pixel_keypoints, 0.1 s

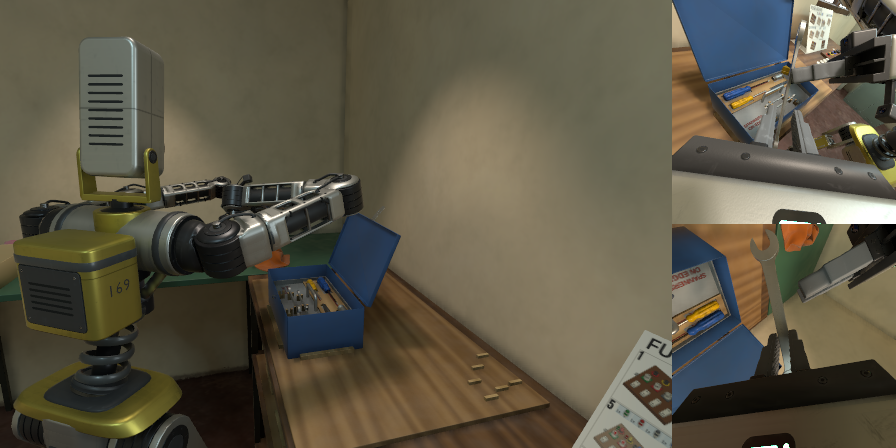R -196 -13 1171, 29 25 92, -54 -76 37, 15. L -250 -8 1223, 68 56 -47, -57 0 -82, 22. Base. Camera 549, 2 -98 -22

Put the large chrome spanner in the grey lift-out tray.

R416475500437495502433488498 L400466499416495499426496499 B500500500
